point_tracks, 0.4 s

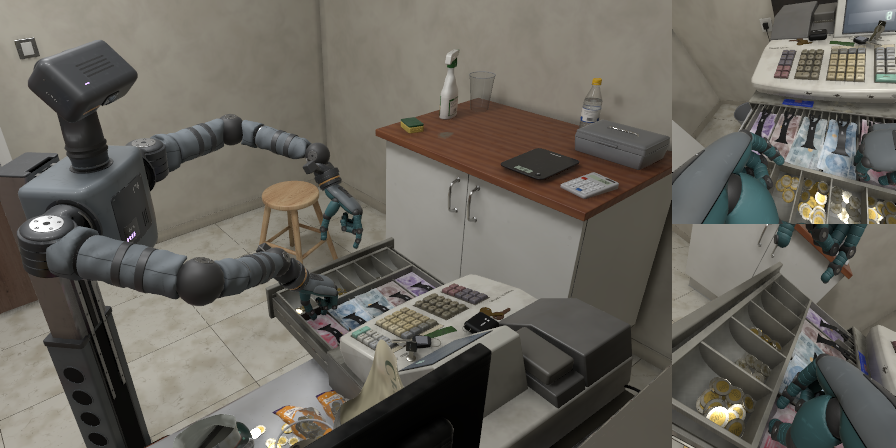R -41 213 1319, 4 87 49, 84 -30 46, 5, tips 15 32 124, 16 60 125, 6 44 74, -10 40 66, -21 39 60. L 11 39 1382, -19 97 17, -94 -23 24, 47, tips 15 -4 124, 15 -89 125, 6 -43 74, -10 -40 66, -22 -39 59. Camera 922, -4 -87 -50
0: (315.0, 270.3, 1.260)
1: (313.6, 313.4, 1.313)
2: (322.2, 309.6, 1.325)
3: (0.015, 0.032, 0.124)
4: (0.016, 0.060, 0.125)
5: (0.006, 0.044, 0.074)
6: (-0.010, 0.040, 0.066)
7: (-0.021, 0.039, 0.060)
10: (348.5, 192.0, 1.362)
11: (326.8, 235.4, 1.390)
12: (352.0, 241.7, 1.374)
13: (0.015, -0.004, 0.124)
14: (0.015, -0.089, 0.125)
15: (0.006, -0.043, 0.074)
16: (-0.010, -0.040, 0.066)
17: (-0.022, -0.039, 0.059)

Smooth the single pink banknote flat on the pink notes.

0: (314.4, 262.2, 1.247)
1: (313.0, 306.1, 1.301)
2: (321.9, 302.2, 1.312)
3: (0.015, 0.033, 0.124)
4: (0.015, 0.061, 0.125)
5: (0.006, 0.043, 0.074)
7: (-0.021, 0.039, 0.059)
10: (348.5, 191.9, 1.362)
11: (326.8, 235.3, 1.390)
12: (351.9, 241.6, 1.374)
14: (0.015, -0.090, 0.125)
15: (0.006, -0.044, 0.074)
16: (-0.010, -0.041, 0.066)
17: (-0.021, -0.039, 0.059)
